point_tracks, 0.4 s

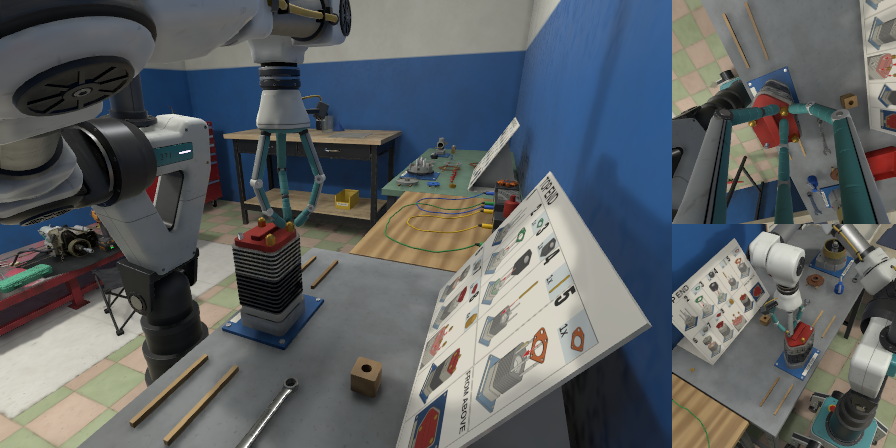R -79 -9 575, 1 94 35, 27 34 -90, 17, tips 0 -15 200, 13 7 200, -13 7 200. Camera 392, -2 -93 -36
0: (283.5, 145.5, 0.532)
1: (286.6, 214.3, 0.591)
2: (289.8, 221.4, 0.558)
3: (0.000, -0.015, 0.200)
4: (0.013, 0.007, 0.200)
5: (-0.013, 0.007, 0.200)

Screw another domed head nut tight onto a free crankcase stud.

0: (283.1, 146.0, 0.531)
1: (278.0, 217.5, 0.579)
2: (298.5, 219.0, 0.570)
4: (0.013, 0.007, 0.199)
